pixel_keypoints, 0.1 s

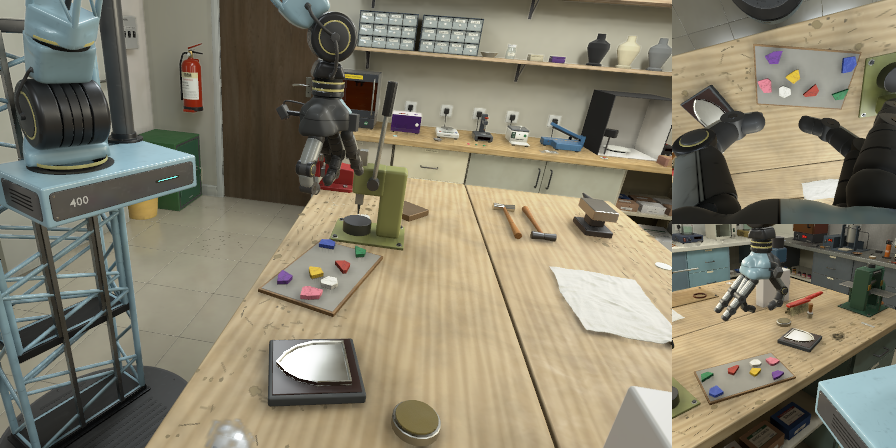R -29 -75 888, -7 92 39, 41 -32 85, 41, tips 0 -36 160, 30 124 157, 0 29 160, -30 124 157. Camera 509, 7 -92 -39

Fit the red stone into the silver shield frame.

R499358544489449547500439539t500503498i500501500m500501500r500501500
